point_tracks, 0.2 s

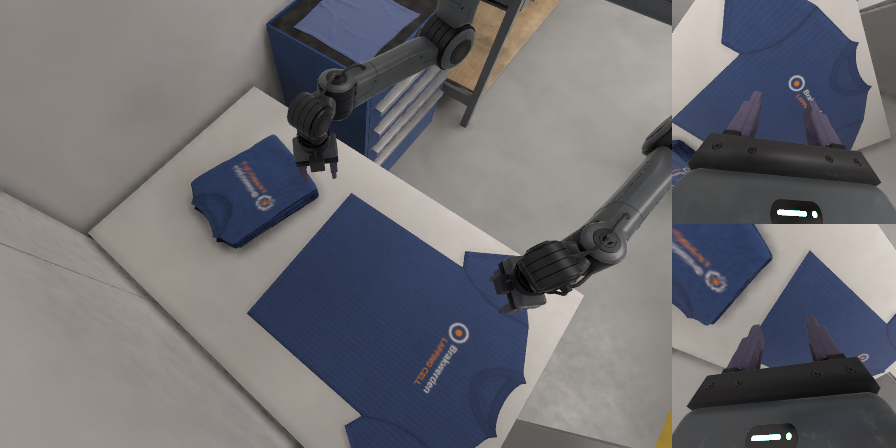R -41 -125 871, 4 40 91, 99 -12 1, 60. L 364 153 773, 5 40 91, 9 91 -41, 60. Base. Camera 1029, -5 -40 -91
0: (313.6, 142.7, 0.761)
1: (302.3, 174.4, 0.870)
2: (334.5, 170.4, 0.871)
10: (525.7, 278.7, 0.663)
11: (506.5, 311.3, 0.756)
12: (496.4, 275.1, 0.789)
base: (0.000, 0.000, 0.000)

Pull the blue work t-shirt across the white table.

0: (317.4, 143.3, 0.765)
1: (306.1, 176.8, 0.872)
2: (337.3, 168.6, 0.877)
10: (541.7, 288.0, 0.650)
11: (517.2, 320.0, 0.744)
12: (512.0, 282.8, 0.776)
